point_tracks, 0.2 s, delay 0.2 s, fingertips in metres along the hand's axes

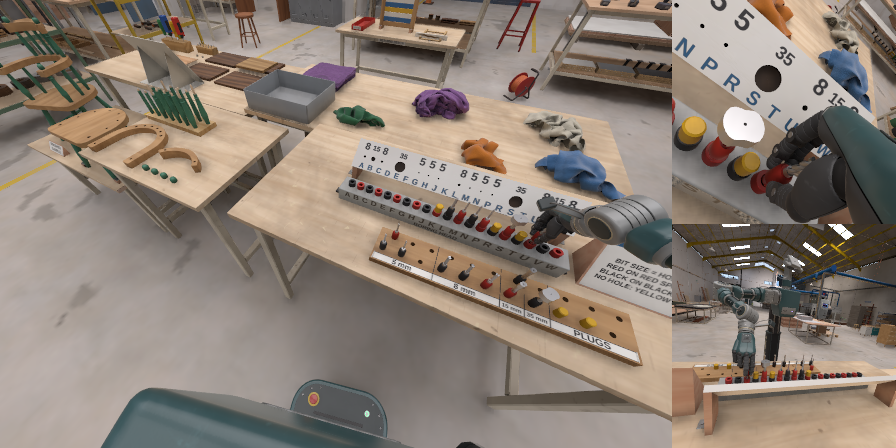R 539 30 625, 2 60 80, 46 -72 53, 10, tips 15 32 124, 25 55 126, 6 58 125, -10 43 56, -22 42 51. Base. Camera 613, 0 -61 -79
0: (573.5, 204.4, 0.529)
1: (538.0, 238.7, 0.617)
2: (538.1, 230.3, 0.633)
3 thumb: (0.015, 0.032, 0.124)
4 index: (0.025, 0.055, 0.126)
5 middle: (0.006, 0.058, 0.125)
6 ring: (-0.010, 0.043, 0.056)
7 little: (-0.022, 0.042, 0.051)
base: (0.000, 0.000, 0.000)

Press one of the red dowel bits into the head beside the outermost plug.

0: (569.6, 207.7, 0.537)
1: (535.2, 239.6, 0.628)
2: (535.3, 234.1, 0.638)
3 thumb: (0.019, 0.057, 0.114)
4 index: (0.021, 0.041, 0.120)
5 middle: (0.005, 0.046, 0.119)
7 little: (-0.021, 0.041, 0.052)
